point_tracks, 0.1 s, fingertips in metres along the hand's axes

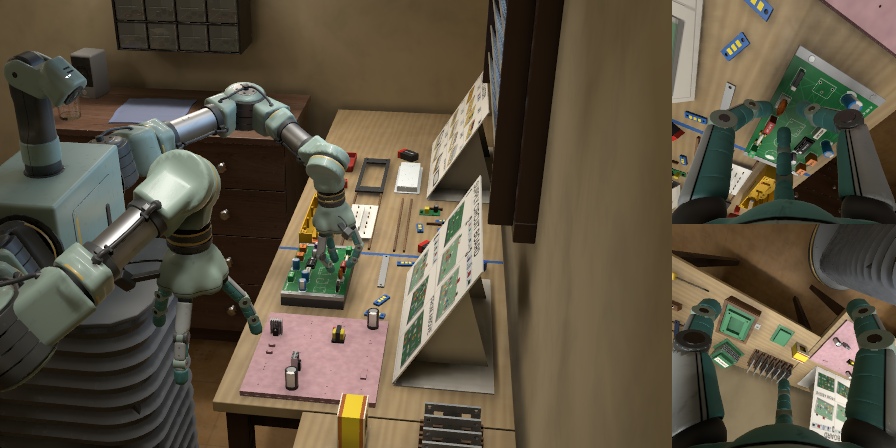R -191 159 1153, 0 89 46, 14 -45 88, 142, tips 0 -82 147, 71 41 147, -71 41 147. L 5 84 1848, 9 88 46, -65 41 -65, 31, tips 0 24 147, 20 -12 147, -20 -12 146. Base. Camera 984, 0 -89 -46
0: (190.9, 262.6, 1.098)
1: (180.3, 373.1, 1.081)
2: (213.4, 306.0, 1.224)
3 thumb: (0.000, -0.082, 0.147)
4 index: (0.071, 0.041, 0.147)
5 middle: (-0.071, 0.041, 0.147)
10: (332.2, 213.0, 1.792)
11: (329.8, 265.8, 1.831)
12: (344.6, 255.7, 1.864)
13 thumb: (0.000, 0.024, 0.147)
14 index: (0.020, -0.012, 0.147)
15 middle: (-0.020, -0.012, 0.146)
base: (0.000, 0.000, 0.000)

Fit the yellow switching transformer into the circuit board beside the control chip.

0: (191.0, 262.7, 1.098)
1: (180.3, 373.2, 1.081)
2: (213.5, 306.1, 1.224)
10: (333.9, 221.7, 1.742)
11: (328.0, 275.8, 1.781)
12: (347.2, 265.9, 1.813)
13 thumb: (0.000, 0.026, 0.147)
14 index: (0.022, -0.013, 0.147)
15 middle: (-0.023, -0.013, 0.146)
